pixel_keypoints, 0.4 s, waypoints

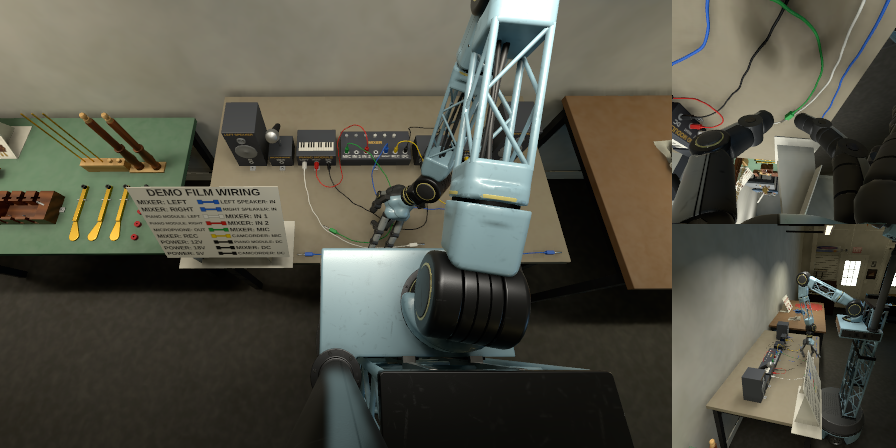R 138 -30 1066, -46 29 84, 1 95 -32, 25, tips 0 -25 176, 30 124 157, 0 23 178, -30 124 158. Base. Head 0 69. Camera 1105, 0 -36 -93

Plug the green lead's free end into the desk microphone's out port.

R567496549539501532541522527t500500500i500501499m500500500r500501499 E500499
